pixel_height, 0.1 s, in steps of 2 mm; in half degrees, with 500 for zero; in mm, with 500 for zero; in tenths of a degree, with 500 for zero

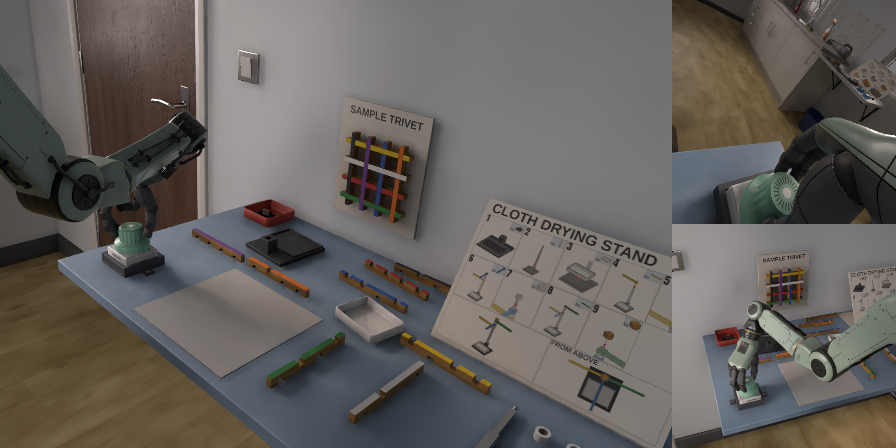R -415 535 1087, -1 100 0, -100 -1 0, 50, tips 20 19 149, 31 88 150, 8 88 150, -13 48 79. Base. Camera 1421, 4 40 91, 100 -9 0

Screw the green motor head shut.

R130229442499519500499t500500500i500502500m500496500r500500500 B500500500
